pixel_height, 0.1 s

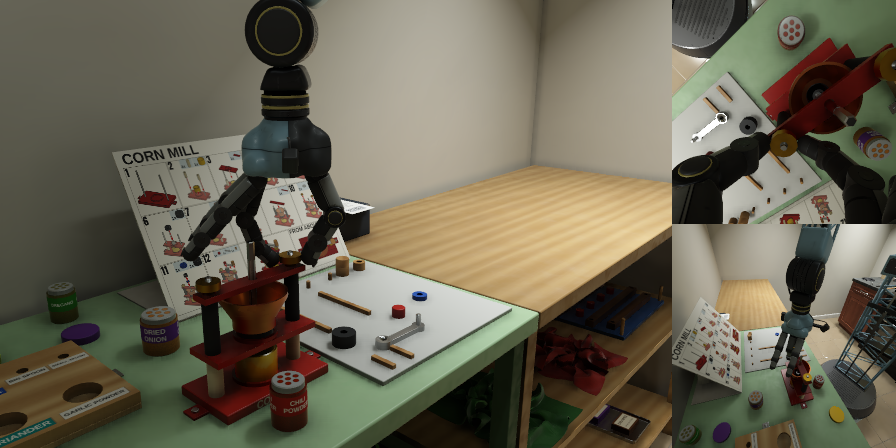R -64 260 769, 0 100 0, -100 0 -7, 28, tips 0 -27 176, 30 125 157, 0 25 179, -30 125 157. Camera 431, 0 28 96, 100 1 0

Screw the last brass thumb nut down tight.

R289249171500500500481t500523491i500493506m500465483r500493506
